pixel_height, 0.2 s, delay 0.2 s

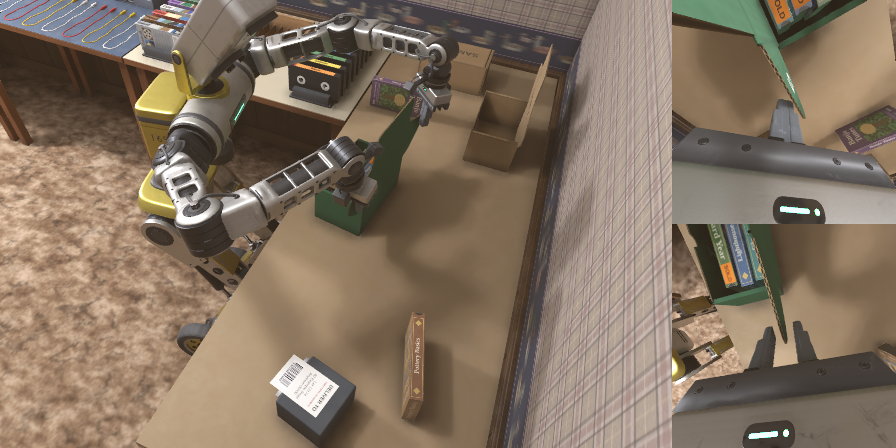R 73 807 772, 14 94 31, 86 4 -50, 26. L 275 804 1088, -3 100 1, -35 -2 94, 0. Base. Camera 1009, 3 75 66, 100 -4 0

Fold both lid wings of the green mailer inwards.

R351203201500501501474 L423120204 B500500500
